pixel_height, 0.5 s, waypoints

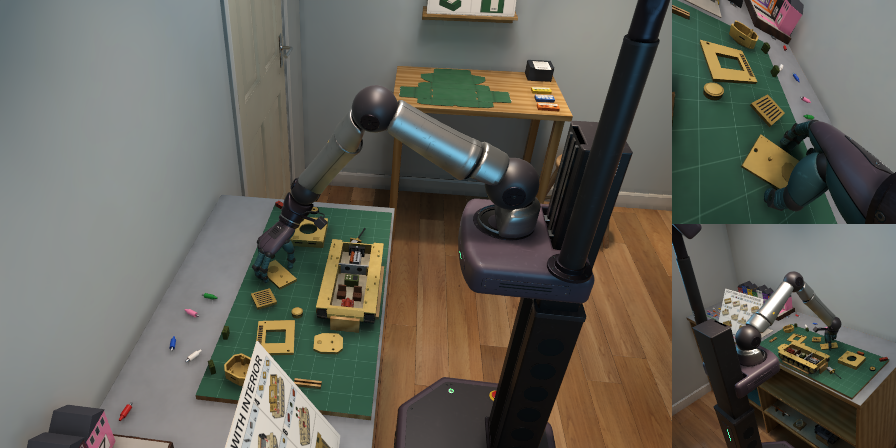R -157 978 1158, -1 100 -1, -78 -1 -63, 68, tips 16 5 124, 23 88 125, 6 88 125, -10 40 66, -22 39 59. Base. Camera 1010, 0 58 82, 100 0 0

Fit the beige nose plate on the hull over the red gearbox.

R276271027500500500479t499508500i501492500m500493500r500501500l500500500 B500500500
